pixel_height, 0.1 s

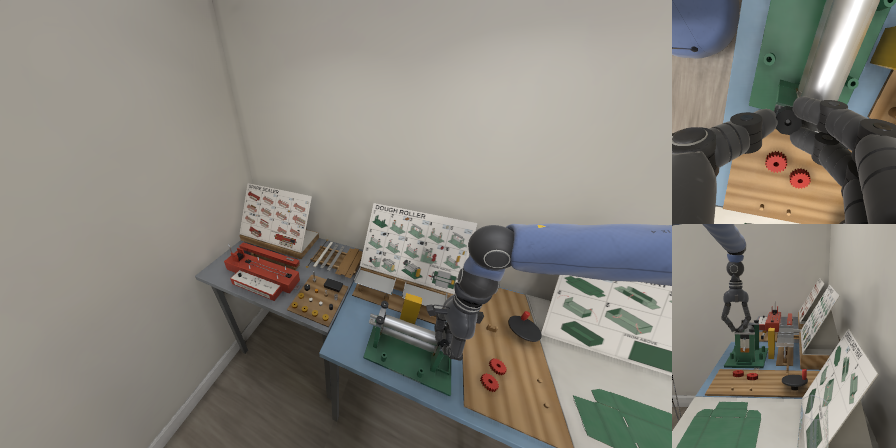R 316 652 347, 0 100 0, 20 0 98, 12, tips 0 -18 177, 15 17 177, -15 17 178. Base. Camera 828, 0 56 83, 100 1 0

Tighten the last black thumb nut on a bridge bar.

R445342176500500500499t500499500i500501500m500501500
